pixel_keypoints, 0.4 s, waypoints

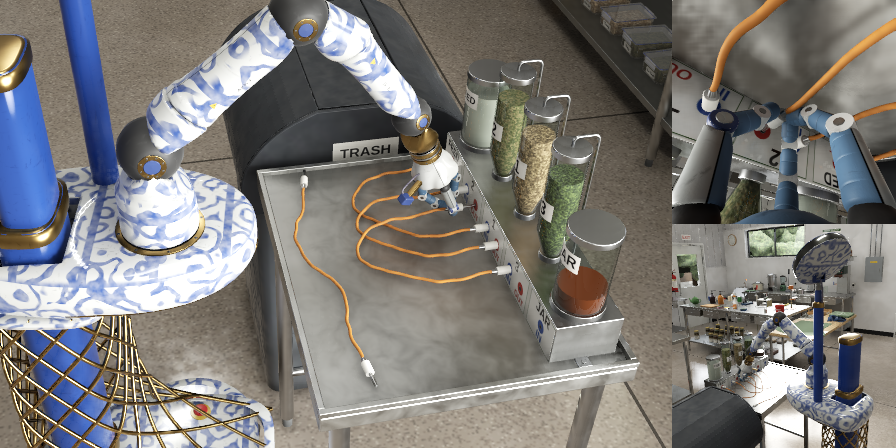R 227 -36 1877, 36 64 68, -30 -61 73, 7, tips 0 -14 146, 6 8 143, -4 10 143. Base. Camera 1205, 2 -77 -63

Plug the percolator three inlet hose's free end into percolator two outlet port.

R605409502626478500619461505t500527483i476482478m522480478 B500500500
